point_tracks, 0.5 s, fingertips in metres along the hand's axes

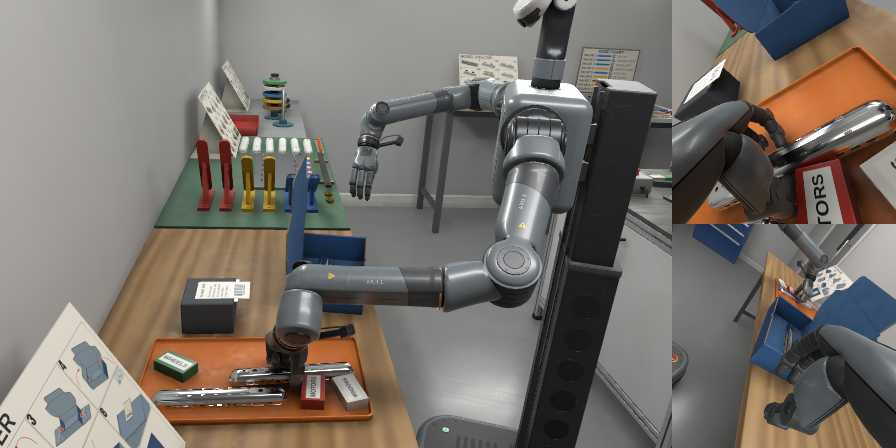R 88 -90 1689, -9 97 24, -22 21 -95, 35, tips 17 21 124, 26 72 125, 6 72 124, -15 72 121. L -88 293 1106, -5 92 38, 34 37 -87, 18, tips 17 -21 108, 26 -67 109, 6 -44 66, -13 -40 61. Base. Camera 693, 5 -93 -37
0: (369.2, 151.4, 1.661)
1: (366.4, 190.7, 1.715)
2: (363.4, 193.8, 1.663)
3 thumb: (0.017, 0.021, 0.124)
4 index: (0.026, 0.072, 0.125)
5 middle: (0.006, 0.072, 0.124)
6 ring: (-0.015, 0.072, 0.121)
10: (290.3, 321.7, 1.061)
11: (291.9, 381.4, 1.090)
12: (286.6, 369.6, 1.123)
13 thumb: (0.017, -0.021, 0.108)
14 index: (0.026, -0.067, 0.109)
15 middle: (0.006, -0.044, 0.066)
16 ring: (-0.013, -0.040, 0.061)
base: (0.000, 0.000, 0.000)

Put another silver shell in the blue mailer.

0: (369.5, 151.3, 1.661)
1: (366.7, 190.6, 1.715)
2: (363.6, 193.7, 1.664)
10: (296.4, 282.9, 1.045)
11: (297.2, 342.4, 1.080)
12: (293.5, 335.7, 1.100)
13 thumb: (0.017, -0.026, 0.106)
14 index: (0.025, -0.056, 0.105)
15 middle: (0.006, -0.045, 0.064)
16 ring: (-0.013, -0.041, 0.058)
